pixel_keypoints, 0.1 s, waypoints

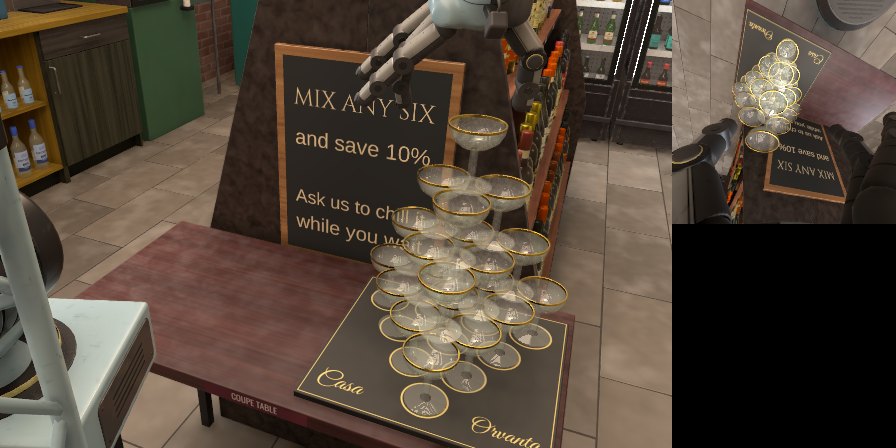R 161 -165 741, 1 71 71, -100 -4 5, 127, tips 0 -77 176, 30 124 157, 0 74 178, -30 124 157. Base. Camera 721, 2 -88 -48

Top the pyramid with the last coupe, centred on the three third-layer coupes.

R641168499685310498566303498t500500500i500500500m500500500r500499501 B500500499
